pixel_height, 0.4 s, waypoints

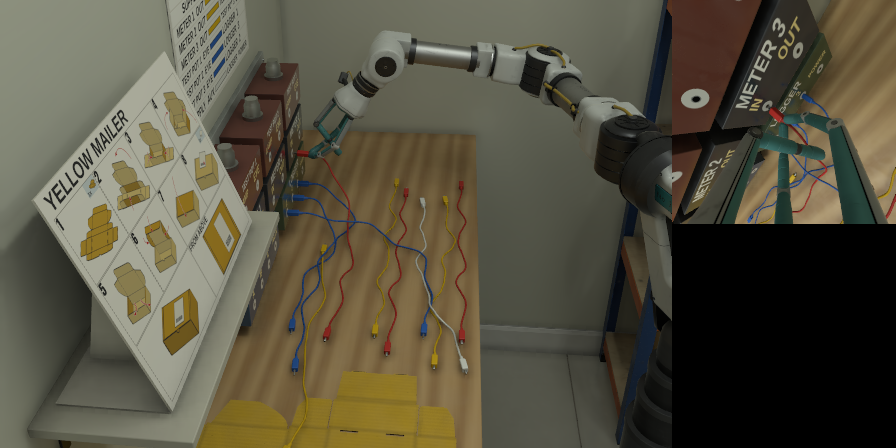R -88 877 1717, -61 79 8, 78 61 -10, 32, tips 0 53 154, 5 3 198, -8 4 199. Base. Camera 1038, -2 53 85, 100 3 0

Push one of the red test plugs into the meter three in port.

R306149165500500500502t500500500i484497494m514499495 B500500500
